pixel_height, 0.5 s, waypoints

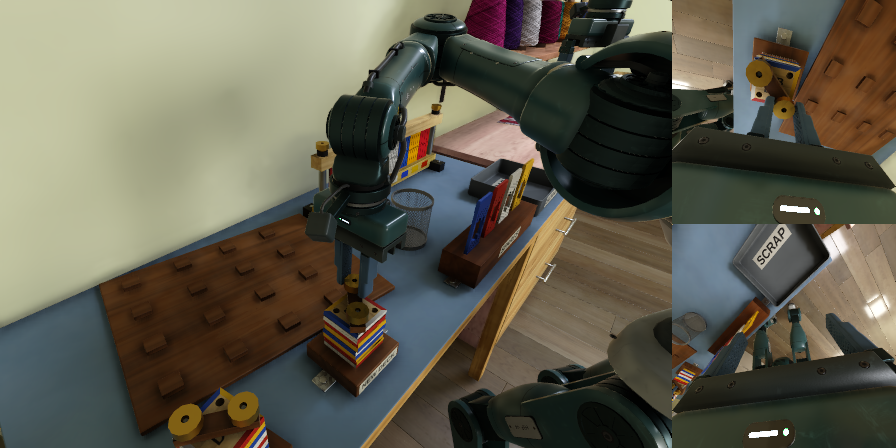R 518 137 782, 0 100 0, 96 0 29, 110. L 30 317 358, 0 100 0, -73 0 68, 28. Base. Camera 439, 1 53 84, 100 -2 0

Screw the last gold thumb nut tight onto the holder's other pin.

R578084302 L353280121500630500486 B500500500
